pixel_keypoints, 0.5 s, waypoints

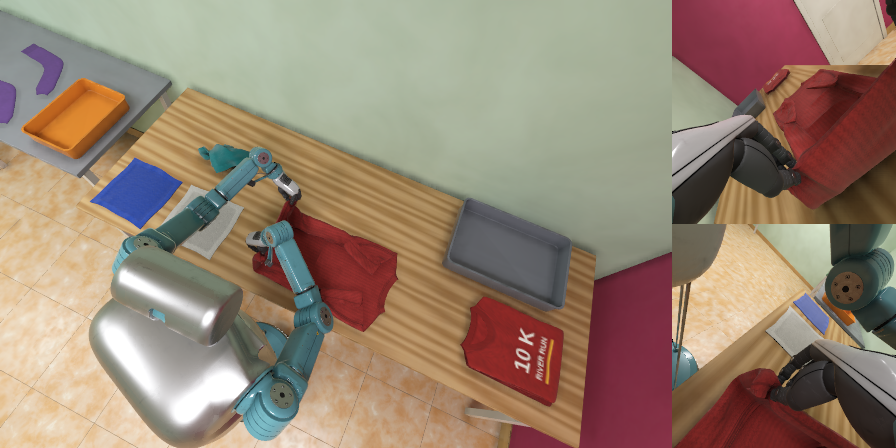R -269 97 1215, 3 48 88, -90 -36 23, 0, tips 16 42 124, 21 59 124, 2 52 126. L -172 -91 1319, 3 49 87, -90 -36 23, 0, tips 16 -31 124, 21 -47 125, 4 -44 124. Base. Camera 1296, 8 -44 -90

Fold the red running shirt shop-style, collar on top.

R419524531t503527487i499486495m502489494 L451445528t503470488i497518491m501507495 B500500500
